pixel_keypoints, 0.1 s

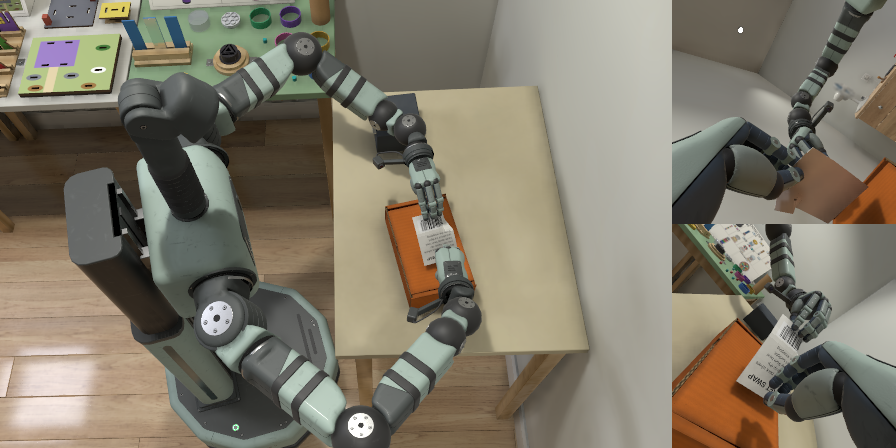R 216 84 1338, 5 9 99, -3 -100 9, 4, tips 13 31 104, 17 48 105, 3 49 105, -11 47 102. L 189 -19 1341, 23 96 13, 0 -13 99, 0, tips 13 -32 104, 19 -41 105, 3 -41 105, -11 -39 102. Base. Camera 2155, -5 -47 -88

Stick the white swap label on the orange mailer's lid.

R611562500605563501604550500t500504498i500499499m500498499r500500500 L577409512590493507591493507t501491497i499506498m500503499r500500500 B500500500
